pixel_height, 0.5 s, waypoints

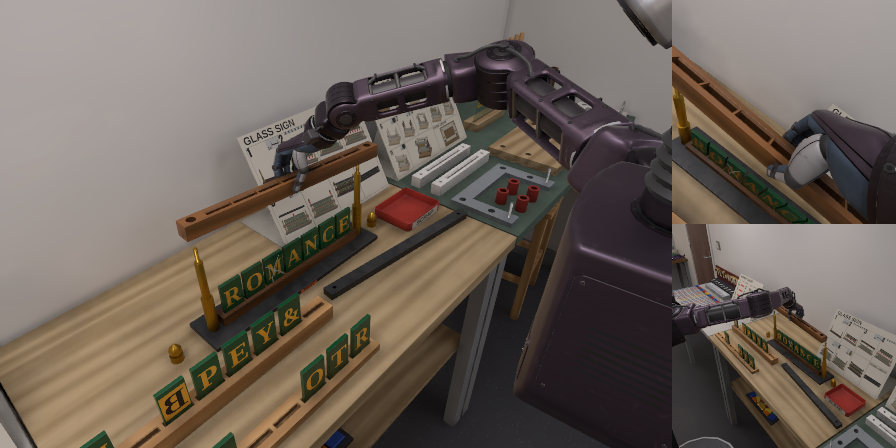R -99 463 792, -15 98 -16, -80 -2 61, 24, tips 13 21 104, 16 57 105, 4 56 105, -11 54 102, -23 54 92. Base. Camera 729, -1 58 82, 100 1 0

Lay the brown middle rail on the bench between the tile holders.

R331229203500502500485t500536483i501479492m500490495r501494498l500500500 B500500500
